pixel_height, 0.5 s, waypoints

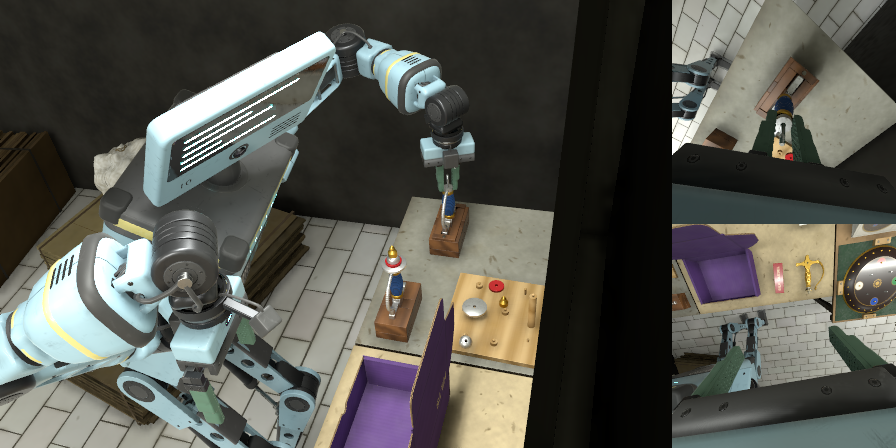R -226 698 541, 0 100 0, -23 0 -97, 110. L 121 1022 1276, -2 100 0, 100 2 9, 20. Base. Camera 1187, -9 65 75, 99 13 0

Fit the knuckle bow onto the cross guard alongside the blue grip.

R230372489 L447184163499500500511 B500500500
